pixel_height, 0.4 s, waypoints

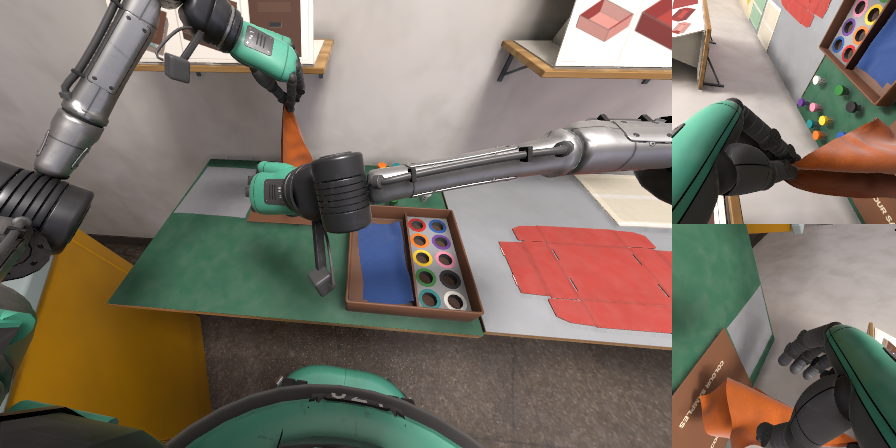R -92 296 294, 4 70 72, -100 0 7, 61, tips 15 9 124, 21 85 125, 4 85 125, -13 85 122, -28 88 109. L -99 201 477, 6 87 50, -99 -1 13, 0, tips 14 -45 125, 23 -51 126, 4 -49 126, -13 -47 122, -28 -49 109. Base. Head 8 46. Camera 560, -1 78 62, 100 1 0

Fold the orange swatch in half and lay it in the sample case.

R290198259500489501503t500499500i500501500m500501500r500501500l500501500 L287104359501521505501t503478491i496515494m501507496r500500500 B500500500 E500500
